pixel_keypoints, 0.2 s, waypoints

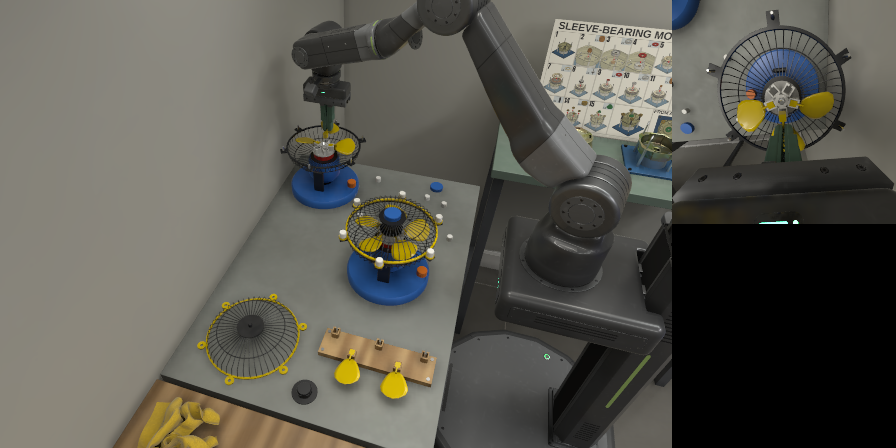R -21 -260 1252, 1 72 69, -95 -21 24, 2. Base. Camera 862, -2 -72 -69

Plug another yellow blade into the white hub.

R491295507494357507489355506 B500500500
